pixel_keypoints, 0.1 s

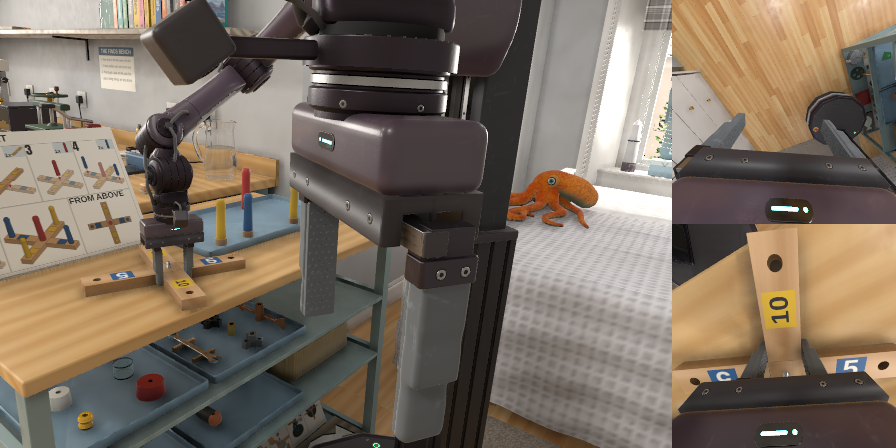R -324 105 995, -6 96 28, -83 11 -54, 44. L 12 63 266, -5 96 28, -39 -28 88, 110. Base. Camera 419, 6 -96 -29

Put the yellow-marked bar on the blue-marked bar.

R341488512356570509329576516 L538332501 B500500500
